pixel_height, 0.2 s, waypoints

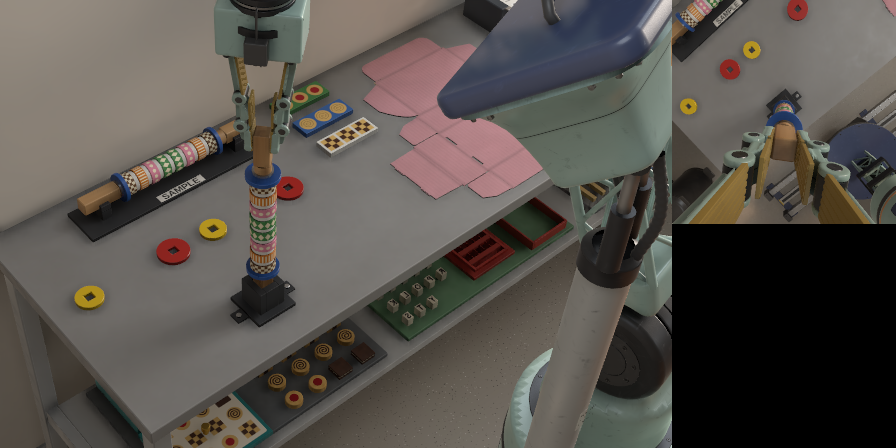R -59 1082 1253, 0 100 0, 99 0 -12, 25. Base. Camera 1463, 3 71 70, 100 -4 0

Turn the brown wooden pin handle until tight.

R262133380500539500491 B500500500
